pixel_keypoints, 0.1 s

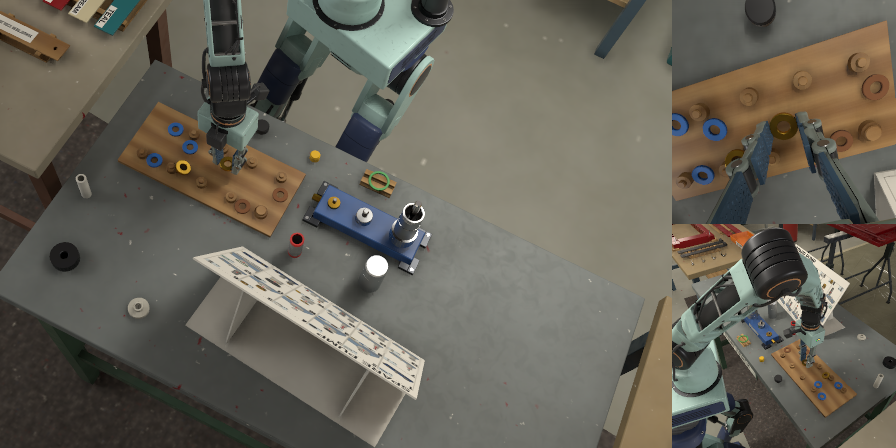R -216 -128 1604, -13 40 91, 88 47 -8, 31. Base. Camera 1495, 12 -40 -91

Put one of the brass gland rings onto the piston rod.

R401344472391384474409399474
